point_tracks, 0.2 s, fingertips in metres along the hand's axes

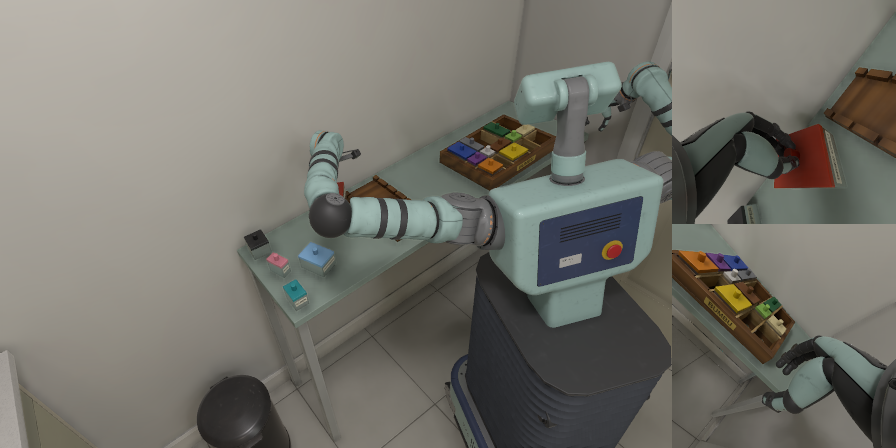R 791 -305 1407, 13 72 68, -57 -51 65, 36, tips 13 15 104, 20 64 106, 5 63 106. L -23 -111 1350, 18 78 59, 43 48 -76, 5, tips 14 -31 104, 20 -51 105, 4 -48 105. Base. Camera 978, -13 -72 -68
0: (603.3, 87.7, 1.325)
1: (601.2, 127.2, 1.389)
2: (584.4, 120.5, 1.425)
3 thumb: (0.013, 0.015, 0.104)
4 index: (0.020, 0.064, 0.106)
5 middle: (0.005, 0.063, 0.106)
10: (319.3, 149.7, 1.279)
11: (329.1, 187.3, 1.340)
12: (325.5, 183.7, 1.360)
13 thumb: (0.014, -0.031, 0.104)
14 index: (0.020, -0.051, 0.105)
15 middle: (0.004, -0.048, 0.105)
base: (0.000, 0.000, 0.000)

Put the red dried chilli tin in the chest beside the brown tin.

0: (603.4, 87.7, 1.325)
1: (601.3, 127.2, 1.388)
2: (584.4, 120.5, 1.424)
3 thumb: (0.013, 0.016, 0.104)
4 index: (0.020, 0.064, 0.105)
5 middle: (0.005, 0.064, 0.106)
10: (336.1, 141.7, 1.291)
11: (344.1, 179.1, 1.355)
12: (341.6, 176.1, 1.370)
13 thumb: (0.015, -0.046, 0.098)
14 index: (0.019, -0.043, 0.102)
15 middle: (0.004, -0.041, 0.101)
